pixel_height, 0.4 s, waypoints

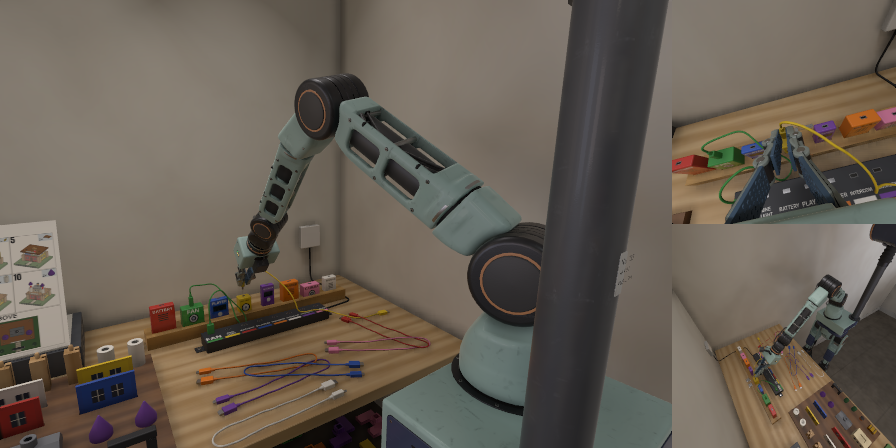R -257 382 1015, -38 71 59, 84 0 54, 10. Camera 518, 0 22 98, 100 0 0

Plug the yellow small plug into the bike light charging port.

R244280127501500500490
